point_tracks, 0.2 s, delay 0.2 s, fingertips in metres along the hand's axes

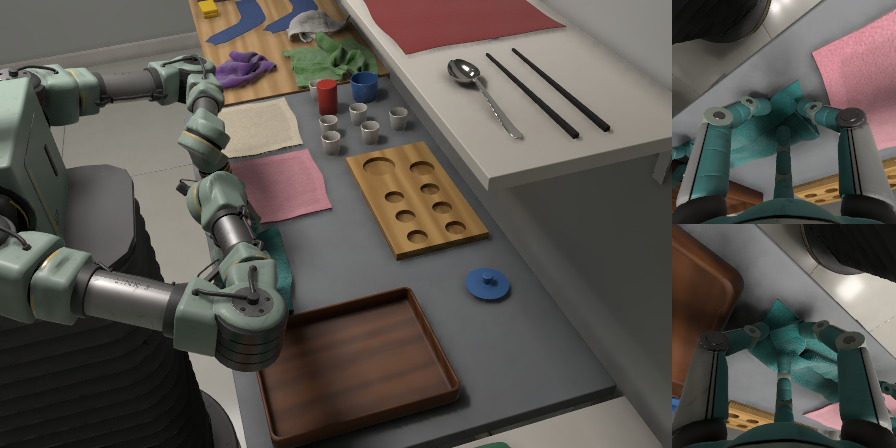R -155 134 1190, 16 73 66, -39 -57 72, 40, tips 0 -28 146, 24 14 146, -24 14 146. L -203 20 1326, 16 73 66, -23 -62 75, 34, tips 0 25 146, 23 -12 145, -20 -12 146. Base. Camera 899, -6 -76 -65
0: (234.9, 249.4, 1.111)
1: (256.9, 305.4, 1.169)
2: (247.2, 284.5, 1.212)
3 thumb: (0.000, -0.028, 0.146)
4 index: (0.024, 0.014, 0.146)
5 middle: (-0.024, 0.014, 0.146)
10: (221.0, 188.0, 1.246)
11: (235.9, 224.4, 1.346)
12: (238.9, 240.8, 1.306)
13 thumb: (0.000, 0.025, 0.146)
14 index: (0.023, -0.012, 0.145)
15 middle: (-0.020, -0.012, 0.146)
base: (0.000, 0.000, 0.000)

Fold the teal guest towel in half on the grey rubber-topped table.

0: (235.1, 238.9, 1.093)
1: (257.1, 296.2, 1.151)
2: (245.3, 275.9, 1.194)
5 middle: (-0.025, 0.014, 0.147)
10: (220.7, 176.9, 1.231)
11: (235.8, 213.5, 1.333)
12: (236.7, 232.4, 1.287)
13 thumb: (0.000, 0.028, 0.147)
14 index: (0.025, -0.014, 0.147)
15 middle: (-0.024, -0.014, 0.146)
